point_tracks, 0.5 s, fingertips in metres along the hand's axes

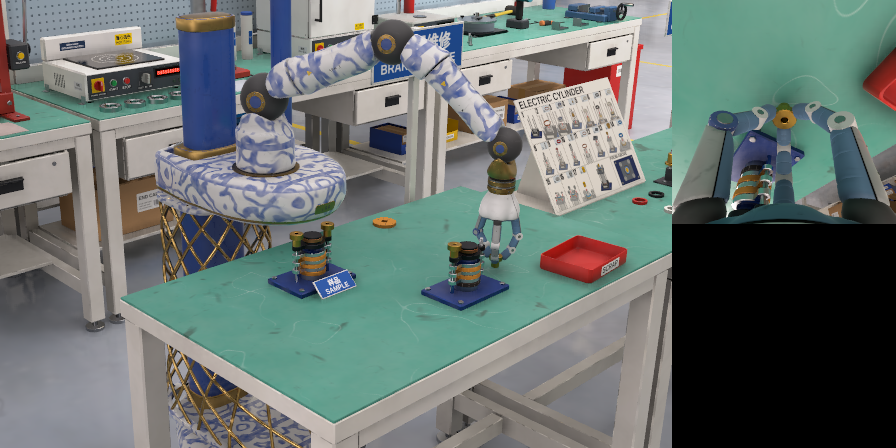R 353 67 2138, -2 93 36, 73 25 -64, 22, tips 0 -18 145, 17 10 146, -16 9 146. Base. Camera 848, 1 -94 -35
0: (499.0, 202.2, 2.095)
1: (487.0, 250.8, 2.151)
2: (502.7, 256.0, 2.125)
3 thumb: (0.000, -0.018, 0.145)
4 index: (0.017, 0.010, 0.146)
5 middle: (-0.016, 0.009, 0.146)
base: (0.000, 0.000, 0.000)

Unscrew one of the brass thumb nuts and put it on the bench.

0: (499.0, 205.8, 2.098)
1: (489.8, 255.1, 2.149)
2: (500.0, 258.5, 2.132)
3 thumb: (0.000, -0.010, 0.142)
4 index: (0.004, 0.003, 0.140)
5 middle: (-0.002, 0.004, 0.139)
